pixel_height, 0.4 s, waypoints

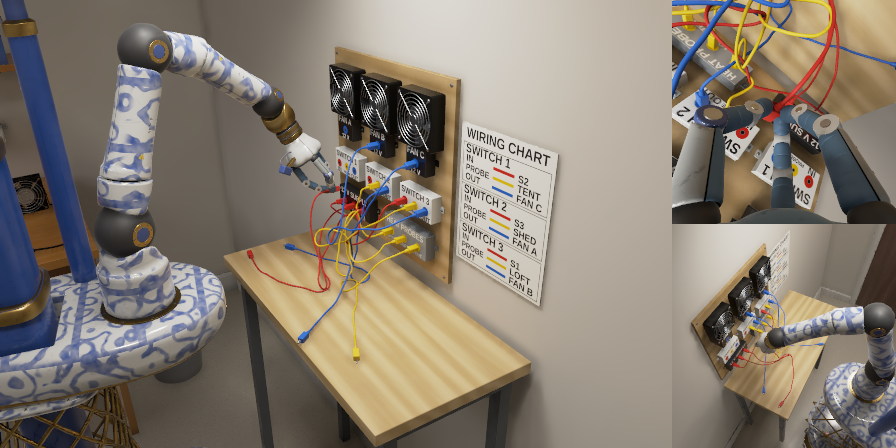R -46 563 1356, 49 87 2, -50 26 83, 4, tips 0 -21 145, 2 1 146, -7 1 148. Base. Camera 771, -2 44 90, 100 4 0

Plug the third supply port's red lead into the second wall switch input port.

R347187201500498498538t500531481i464479460m541479456 B500500500
